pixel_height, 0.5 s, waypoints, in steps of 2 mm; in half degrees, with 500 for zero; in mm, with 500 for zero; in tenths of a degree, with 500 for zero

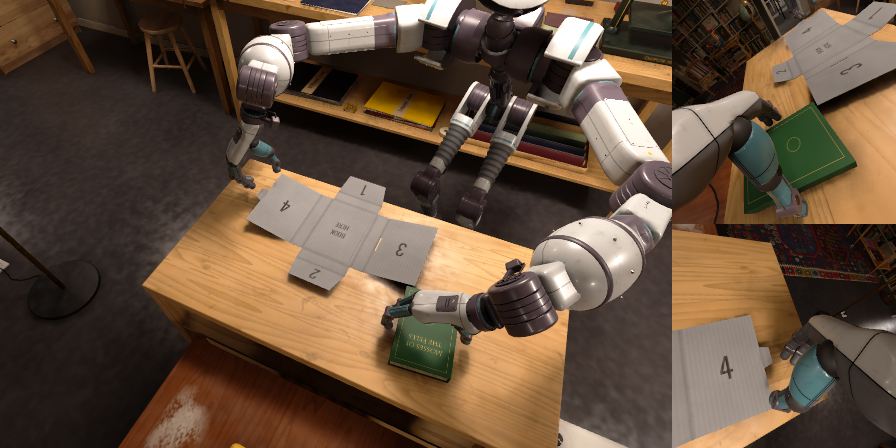R -206 762 777, 33 94 10, -88 35 -32, 60, tips 21 18 153, 30 98 155, 6 99 154. L 190 794 345, 0 100 0, 95 0 -30, 119, tips 21 22 147, 30 -138 149, 6 -138 150. Base. Camera 1685, 0 78 62, 100 1 0

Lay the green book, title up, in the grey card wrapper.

R261174462500500500499t500501500i500500500m500500500 L426328443501500500500t500493504i500510505m500510504 B500500500
